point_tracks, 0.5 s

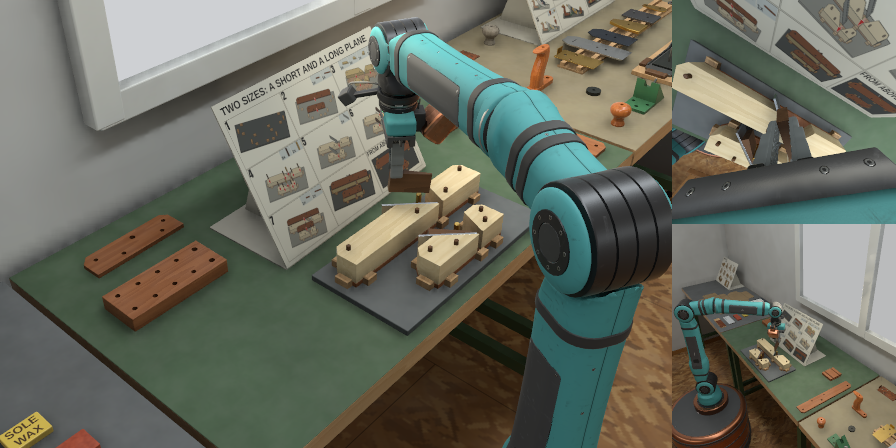R 104 -99 1391, 1 80 60, -6 -59 80, 16. Base. Camera 1730, -1 -80 -60
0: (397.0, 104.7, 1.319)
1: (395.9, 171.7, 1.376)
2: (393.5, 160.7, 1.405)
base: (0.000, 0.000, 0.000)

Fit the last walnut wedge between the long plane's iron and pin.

0: (396.9, 111.4, 1.327)
1: (394.7, 175.4, 1.390)
2: (393.6, 169.2, 1.406)
